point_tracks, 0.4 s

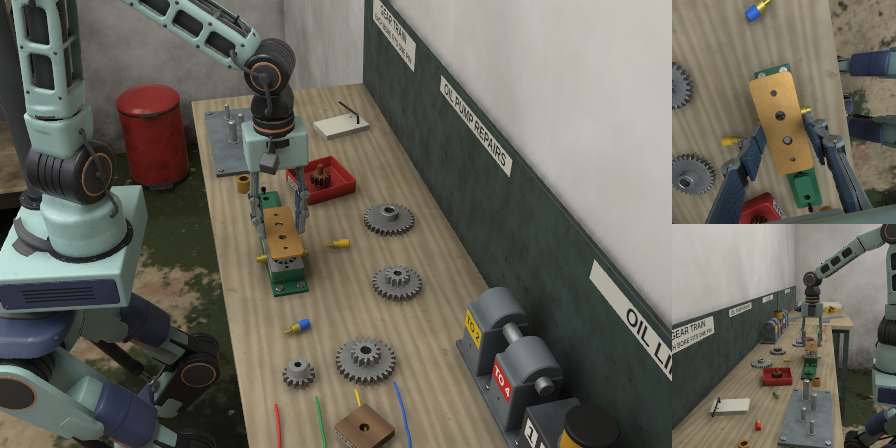R -94 -3 1213, 1 80 60, -97 14 -18, 54. Base. Camera 814, 0 -80 -60
0: (275.4, 160.3, 1.141)
1: (300.8, 218.2, 1.220)
2: (257.7, 224.5, 1.206)
base: (0.000, 0.000, 0.000)

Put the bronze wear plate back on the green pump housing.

0: (276.3, 173.9, 1.157)
1: (297.9, 230.8, 1.234)
2: (262.1, 236.0, 1.223)
